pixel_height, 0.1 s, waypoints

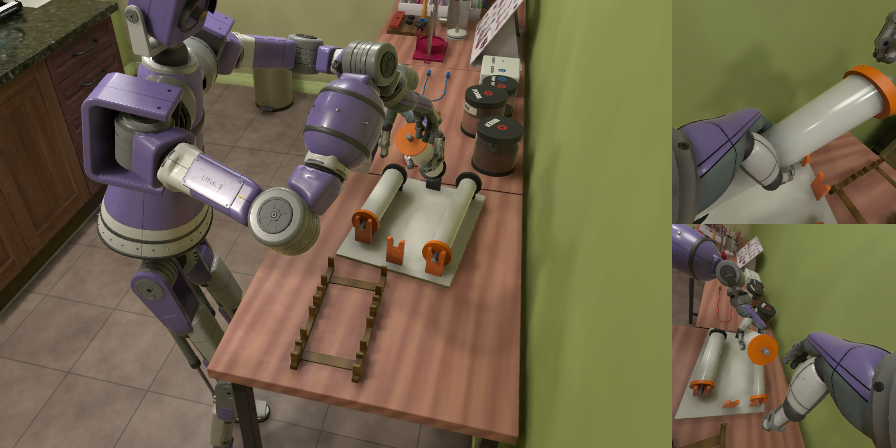R 126 592 965, 0 100 0, 78 0 62, 82, tips 15 -2 124, 21 95 126, 4 95 125, -12 95 122. L 184 754 1123, -30 72 -63, -91 -2 40, 14, tips 15 -32 122, 21 -64 123, 4 -58 124, -12 -62 119. Base. Camera 954, 0 64 77, 100 1 0

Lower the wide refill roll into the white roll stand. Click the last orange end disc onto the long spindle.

R401145357501499500501t500498500i500500500m500501500r500500500 L417169187518500491486t502481494i499516495m500501500r500502500 B500500500
